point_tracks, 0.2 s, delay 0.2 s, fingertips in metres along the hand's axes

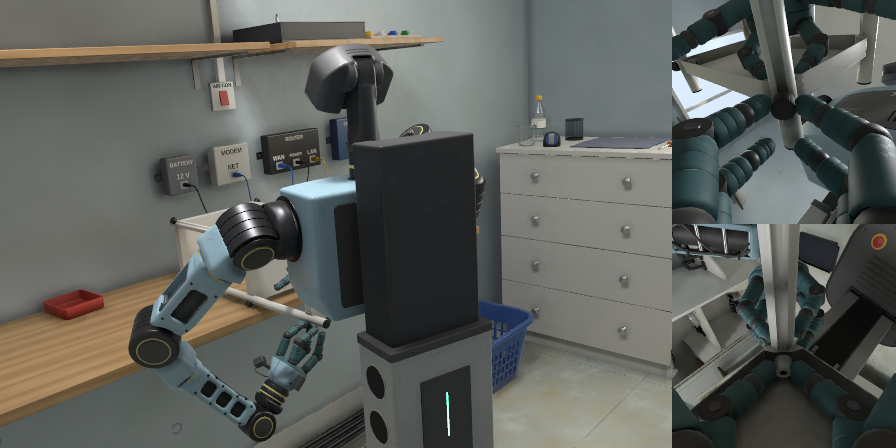R -61 189 1430, -14 84 -53, 59 50 64, 112, tips 19 -92 115, 19 92 115, -19 12 132, -19 -13 132. L -54 237 1389, 52 -82 25, -43 -50 -75, 15, tips 19 15 132, 19 -16 132, -19 -15 131, -19 16 131. Base. Camera 1346, -8 -97 -23
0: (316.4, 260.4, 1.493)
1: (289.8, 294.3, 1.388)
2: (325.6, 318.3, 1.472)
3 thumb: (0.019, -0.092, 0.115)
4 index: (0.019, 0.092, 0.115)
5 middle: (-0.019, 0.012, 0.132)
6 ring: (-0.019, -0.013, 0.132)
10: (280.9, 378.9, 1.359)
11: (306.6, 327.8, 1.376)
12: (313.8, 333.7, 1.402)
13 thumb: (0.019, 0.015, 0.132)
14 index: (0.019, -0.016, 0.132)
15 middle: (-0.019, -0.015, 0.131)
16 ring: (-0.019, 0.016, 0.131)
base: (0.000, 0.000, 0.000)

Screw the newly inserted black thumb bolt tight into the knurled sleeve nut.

0: (316.3, 260.4, 1.493)
1: (289.7, 294.3, 1.388)
2: (325.5, 318.2, 1.472)
4 index: (0.019, 0.092, 0.116)
5 middle: (-0.019, 0.000, 0.128)
6 ring: (-0.019, -0.001, 0.128)
10: (280.8, 379.3, 1.365)
11: (312.0, 332.4, 1.394)
12: (309.1, 332.3, 1.413)
13 thumb: (0.019, 0.002, 0.126)
14 index: (0.019, 0.003, 0.123)
15 middle: (-0.019, 0.003, 0.123)
16 ring: (-0.019, -0.001, 0.124)
